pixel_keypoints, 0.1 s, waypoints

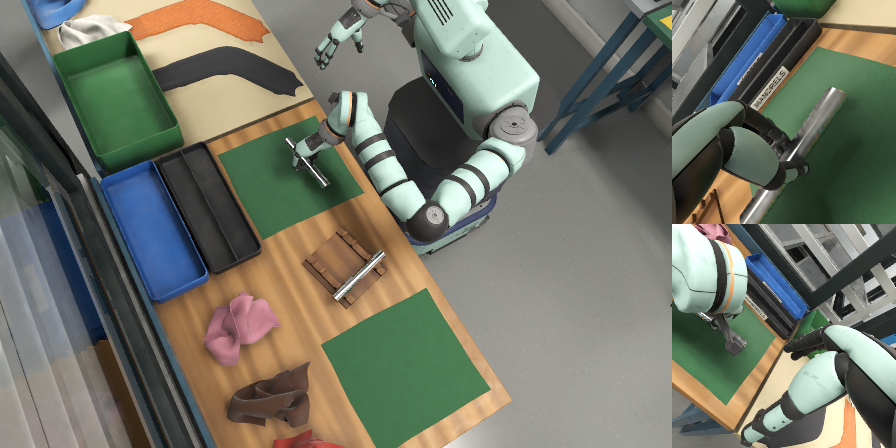R 12 -374 1148, -8 40 91, -87 42 -26, 81, tips 13 -10 103, 18 89 104, 3 90 105. L -72 -150 1250, -8 40 91, 90 -37 24, 15, tips 17 -25 104, 15 -53 106, 3 -51 104. Base. Camera 1938, 8 -40 -91

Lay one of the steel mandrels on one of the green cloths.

R510188500523238500485261500 L469368527471406523463410525t501468486i502523489m501507496 B500500499
